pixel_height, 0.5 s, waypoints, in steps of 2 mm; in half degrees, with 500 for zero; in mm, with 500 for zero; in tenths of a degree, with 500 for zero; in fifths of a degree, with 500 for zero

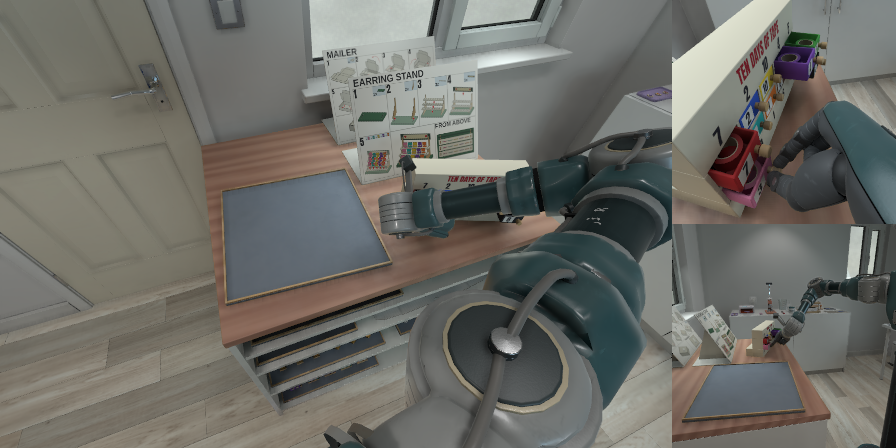R 227 533 512, 4 76 65, 100 0 -6, 0, tips 16 37 124, 16 55 125, 6 45 63, -10 43 56, -22 42 51. Base. Head -50 48. Camera 1421, 0 74 67, 100 0 0

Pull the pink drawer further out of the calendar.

R427214444499497500500t500498500i501501500m500499500r500500500l500500500 B500500500
